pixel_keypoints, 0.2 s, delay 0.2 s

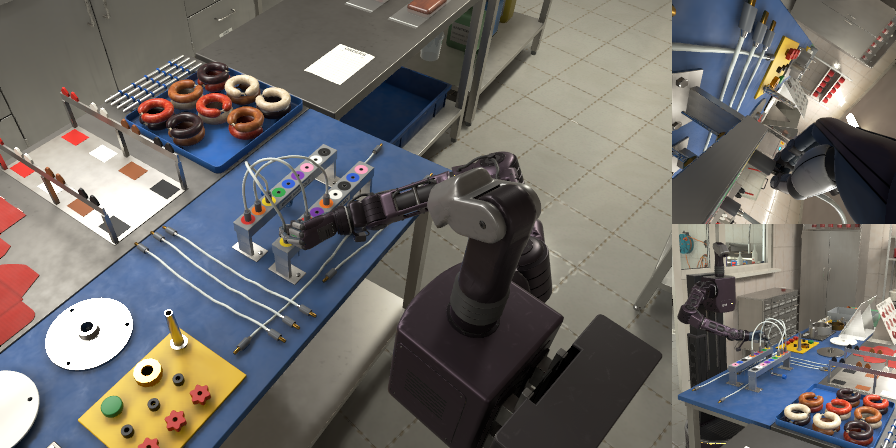R -111 15 1275, -87 -18 46, -46 64 -62, 0, tips 10 32 105, 20 45 106, 7 41 105, -9 36 47, -18 35 43. Base. Camera 1077, 0 -68 -73

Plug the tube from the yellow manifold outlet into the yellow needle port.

R496523500455496510443519495t503485500i500517498m499519500r500498506l500498506 B500500500
